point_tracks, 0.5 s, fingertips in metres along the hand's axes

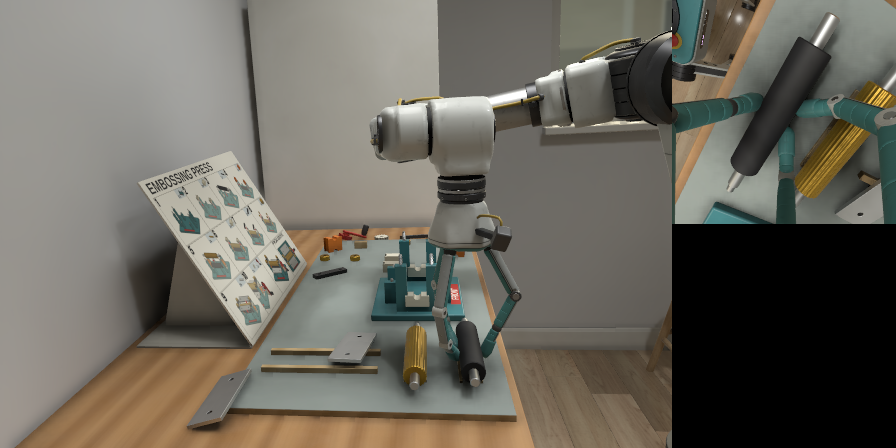R 170 167 767, 6 97 22, -99 2 16, 27, tips 0 -26 199, 13 10 197, -13 10 198. Base. Camera 379, -6 -97 -23
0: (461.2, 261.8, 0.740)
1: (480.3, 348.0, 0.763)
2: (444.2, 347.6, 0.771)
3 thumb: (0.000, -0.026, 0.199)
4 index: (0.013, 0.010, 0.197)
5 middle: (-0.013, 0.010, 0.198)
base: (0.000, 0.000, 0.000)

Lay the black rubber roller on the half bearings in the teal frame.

0: (449.4, 186.9, 0.786)
1: (454.9, 271.1, 0.812)
2: (432.8, 269.7, 0.816)
3 thumb: (0.000, -0.008, 0.194)
4 index: (0.002, 0.000, 0.192)
5 middle: (-0.001, -0.001, 0.192)
